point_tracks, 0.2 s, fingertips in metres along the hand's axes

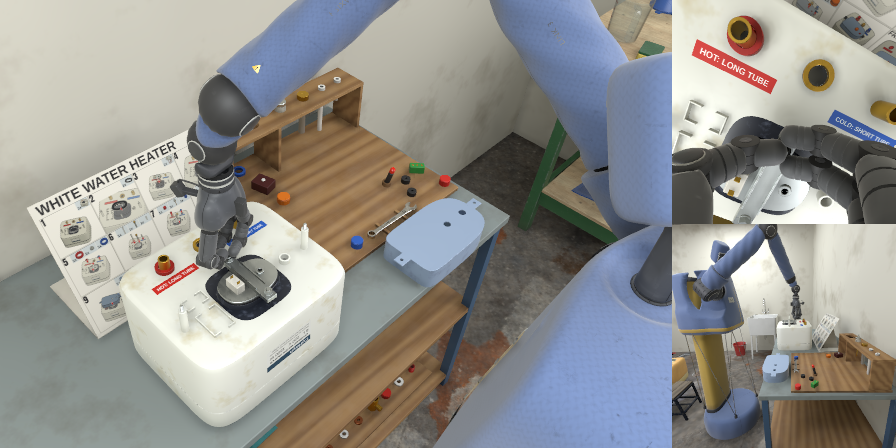R -204 58 1176, -5 71 70, 35 -65 68, 0, tips 0 -9 157, 15 6 159, -15 7 158. Base. Camera 1113, 7 -71 -70
0: (218.6, 206.7, 1.092)
1: (221.1, 258.1, 1.169)
2: (226.3, 250.7, 1.182)
3 thumb: (0.000, -0.009, 0.157)
4 index: (0.015, 0.006, 0.159)
5 middle: (-0.015, 0.007, 0.158)
base: (0.000, 0.000, 0.000)

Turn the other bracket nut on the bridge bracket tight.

0: (218.2, 207.1, 1.091)
1: (220.8, 258.5, 1.168)
2: (225.9, 251.0, 1.182)
3 thumb: (0.000, -0.006, 0.156)
4 index: (0.015, 0.004, 0.158)
5 middle: (-0.015, 0.005, 0.158)
